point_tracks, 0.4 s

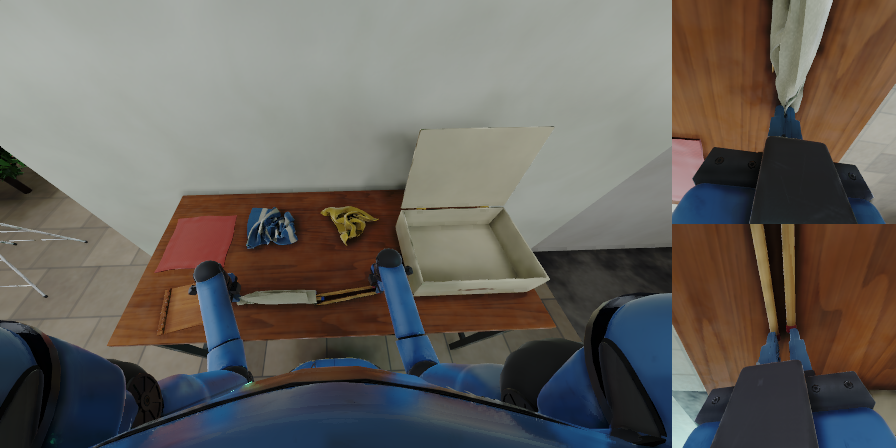R 164 246 874, 0 60 80, -28 -77 57, 18. L -380 279 847, 0 60 80, 3 80 -60, 3. Base. Camera 874, 0 -60 -80
0: (382.2, 273.2, 0.777)
1: (378.9, 290.6, 0.863)
2: (375.1, 281.5, 0.885)
10: (221.7, 285.0, 0.751)
11: (233.8, 299.9, 0.840)
12: (235.2, 293.9, 0.854)
base: (0.000, 0.000, 0.000)

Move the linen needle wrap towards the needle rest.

0: (382.1, 274.0, 0.781)
1: (378.9, 291.4, 0.866)
2: (375.1, 282.3, 0.888)
10: (216.6, 282.9, 0.755)
11: (229.2, 297.6, 0.845)
12: (230.6, 292.4, 0.857)
